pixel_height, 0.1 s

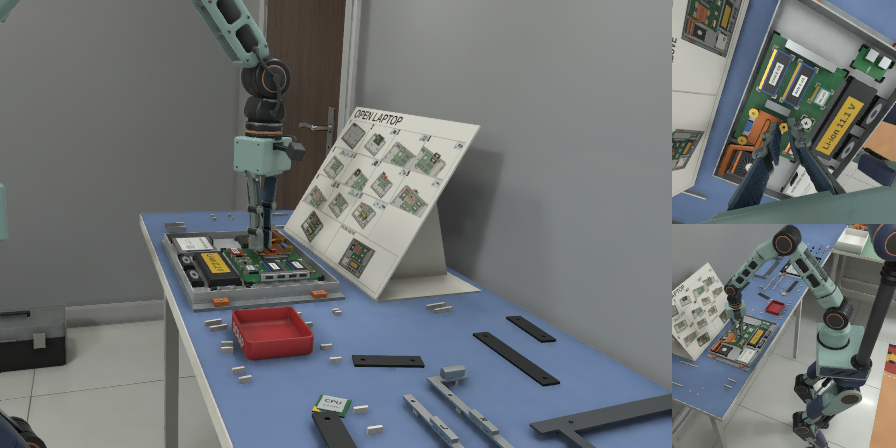R -117 285 1042, 1 100 0, -45 0 -89, 14. Base. Camera 329, 2 23 97, 100 -7 0

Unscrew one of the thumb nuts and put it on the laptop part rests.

R260237044500441500486 B500500500
